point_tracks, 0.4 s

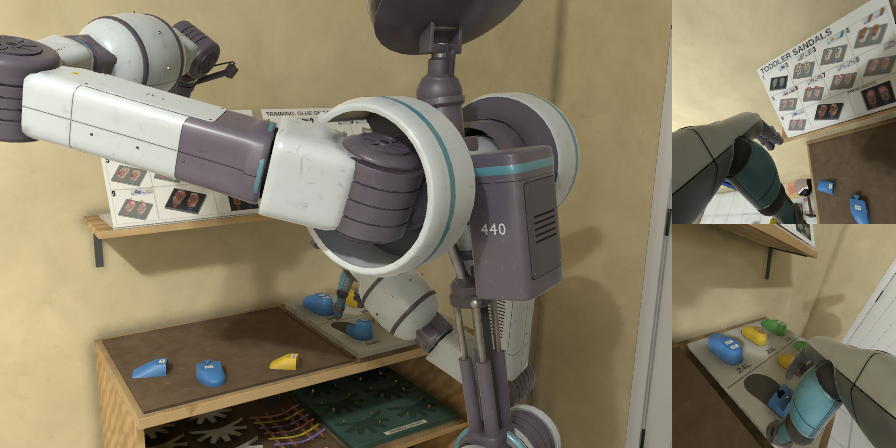R 39 218 1694, -22 88 41, 62 -20 76, 49, tips 21 10 153, 21 105 155, 8 54 92. L -349 -132 1353, 0 98 22, 77 14 -63, 119, tips 22 14 152, 30 -130 154, 6 -130 154. Camera 688, 0 -98 -22
0: (360.4, 267.0, 1.644)
1: (341.6, 310.0, 1.668)
2: (357.5, 302.2, 1.720)
3: (0.021, 0.010, 0.153)
4: (0.021, 0.105, 0.155)
5: (0.008, 0.054, 0.092)
10: (165.6, 101.9, 1.327)
11: (189.5, 162.8, 1.309)
12: (149.4, 157.5, 1.396)
13: (0.022, 0.014, 0.152)
14: (0.030, -0.130, 0.154)
15: (0.006, -0.130, 0.154)

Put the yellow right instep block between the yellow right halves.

0: (334.5, 278.7, 1.565)
1: (311.5, 323.7, 1.576)
2: (322.2, 313.8, 1.639)
10: (165.7, 102.0, 1.327)
11: (189.6, 162.9, 1.310)
12: (149.5, 157.6, 1.397)
